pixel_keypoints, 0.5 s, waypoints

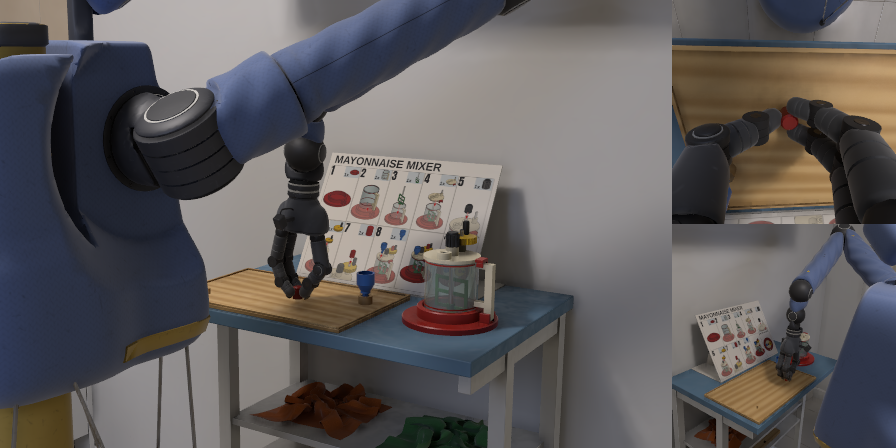R -70 121 1805, -5 97 22, -81 -17 56, 4, tips 0 -13 176, 15 12 177, -15 14 178. Camera 514, 0 -98 -19

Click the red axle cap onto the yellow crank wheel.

R505449490506542491498540488t500516493i500490496m500485494
